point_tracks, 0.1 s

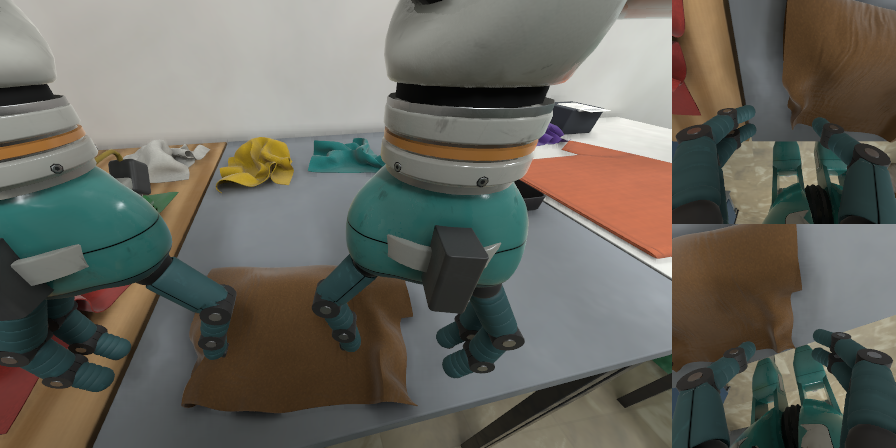R 52 95 194, 1 83 56, 99 6 -10, 63, tips 0 -41 145, 12 40 146, -12 39 146. L -139 100 189, 1 83 56, 99 -9 11, 63, tips 0 41 146, 12 -39 146, -12 -39 147. Base. Head -12 38. Camera 248, 0 -79 -61
0: (431.7, 214.7, 0.126)
1: (348.4, 335.1, 0.198)
2: (453.6, 346.1, 0.190)
3: (0.000, -0.041, 0.145)
4: (0.012, 0.040, 0.146)
5: (-0.012, 0.039, 0.146)
10: (56.7, 224.8, 0.122)
11: (213.4, 342.1, 0.194)
12: (100.6, 358.3, 0.185)
13: (0.000, 0.041, 0.146)
14: (0.012, -0.039, 0.146)
15: (-0.012, -0.039, 0.147)
base: (0.000, 0.000, 0.000)
head: (-0.211, 0.661)

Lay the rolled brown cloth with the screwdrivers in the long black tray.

0: (431.4, 196.6, 0.129)
1: (349.9, 314.4, 0.207)
2: (454.9, 338.5, 0.188)
5: (-0.012, 0.040, 0.146)
10: (58.6, 207.3, 0.123)
11: (215.4, 321.8, 0.202)
12: (98.0, 351.8, 0.182)
15: (-0.012, -0.040, 0.147)
